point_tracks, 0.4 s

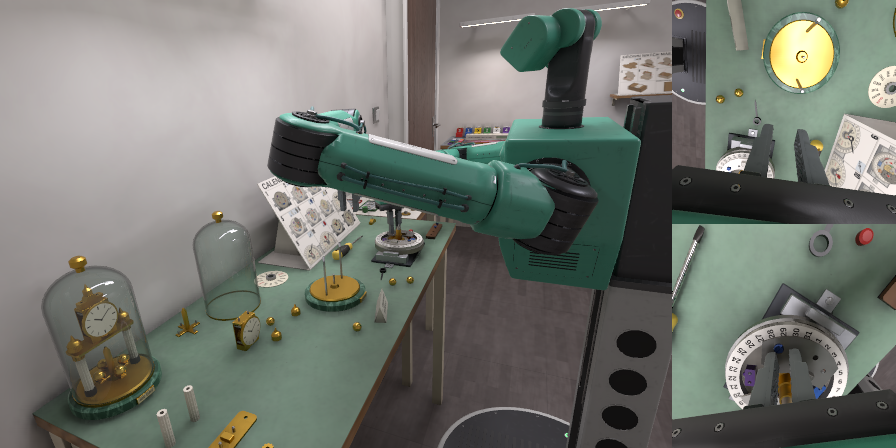R 191 15 1281, 8 95 31, 96 -16 24, 13. L 35 -46 1024, 8 94 34, -91 -8 42, 24. Base. Camera 1383, -7 -94 -34
0: (392.5, 191.8, 1.243)
1: (389.1, 228.5, 1.277)
2: (398.4, 226.8, 1.285)
10: (345.5, 159.5, 0.983)
11: (340.8, 204.8, 1.034)
12: (356.5, 205.8, 1.015)
base: (0.000, 0.000, 0.000)

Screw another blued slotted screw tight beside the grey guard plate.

0: (389.6, 191.9, 1.252)
1: (386.0, 228.1, 1.288)
2: (395.1, 226.4, 1.296)
10: (345.0, 159.8, 0.990)
11: (340.4, 204.9, 1.040)
12: (355.9, 205.8, 1.021)
base: (0.000, -0.001, -0.003)
